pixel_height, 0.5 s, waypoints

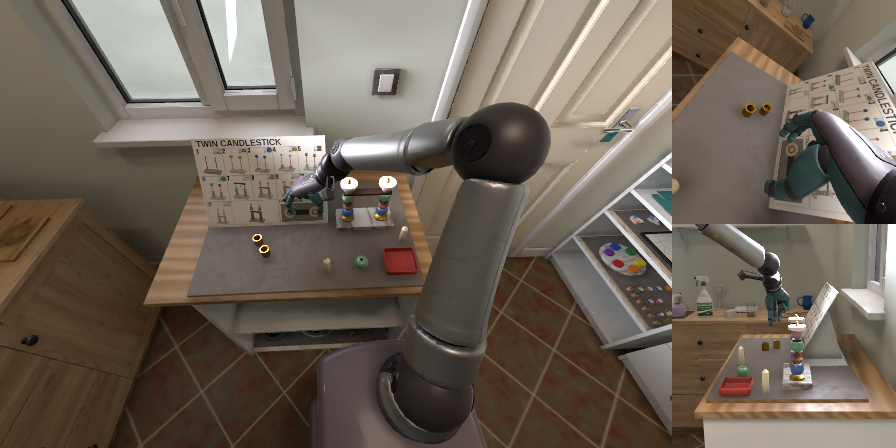R -89 584 509, 0 100 0, -99 0 17, 66, tips 15 6 124, 23 87 125, 6 87 125, -10 40 64, -22 39 59. Base. Head -4 52. Camera 753, 0 78 62, 100 0 0

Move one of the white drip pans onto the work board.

R349173236500546499500t500501500i500500500m500500500r500500501l501500501 B500500500
